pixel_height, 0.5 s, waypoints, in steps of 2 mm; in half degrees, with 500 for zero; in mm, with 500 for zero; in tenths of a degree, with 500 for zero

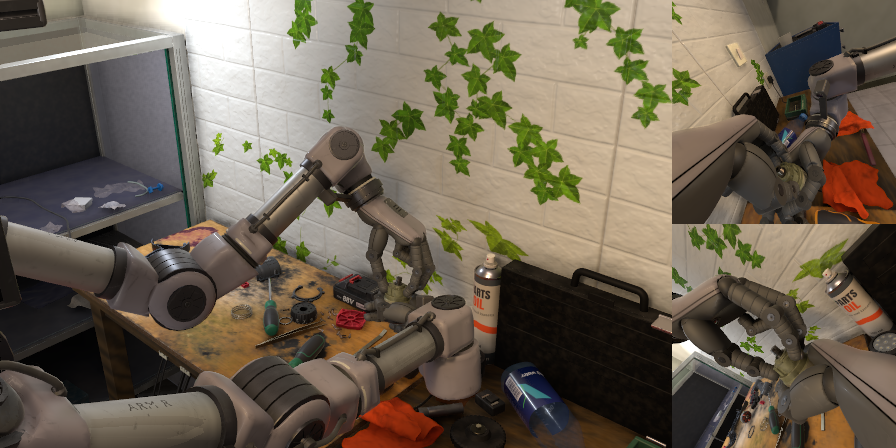R 32 607 985, -84 8 54, 54 15 82, 3, tips 28 64 100, 26 105 125, 5 60 123, -11 54 122, -40 102 103. L 77 565 966, -4 98 -21, -94 3 33, 24, tips 16 -28 124, 22 -66 125, 5 -68 125, -12 -43 55, -28 -40 50. Base. Camera 1462, -1 43 90, 100 3 0

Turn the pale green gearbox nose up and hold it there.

R366302428500500500497t500519474i500500500m500493497r500500500l500499501 L396285449500500499507t500504500i500496500m500496500r500500500l500501501 B500501500
